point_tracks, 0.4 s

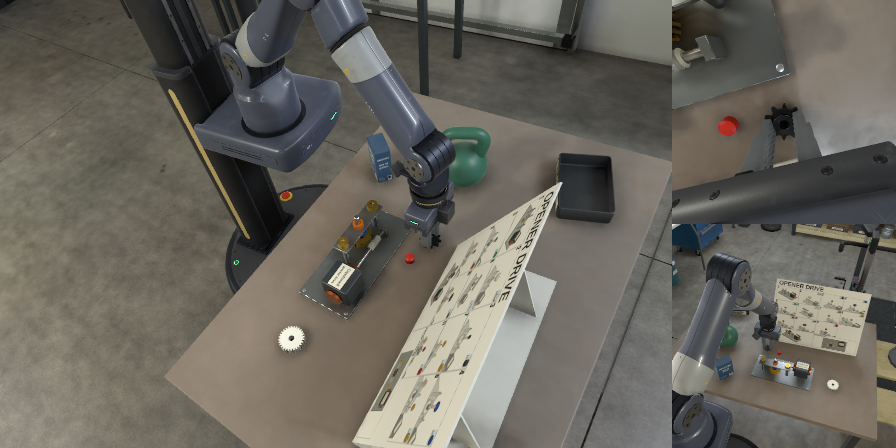R 191 23 955, 17 61 77, 56 -70 44, 23. Base. Camera 1541, -17 -61 -77
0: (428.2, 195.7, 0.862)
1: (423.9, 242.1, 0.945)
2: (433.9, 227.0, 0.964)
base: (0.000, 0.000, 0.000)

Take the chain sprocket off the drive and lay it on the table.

0: (428.1, 196.0, 0.862)
1: (422.4, 244.3, 0.943)
2: (435.0, 225.5, 0.967)
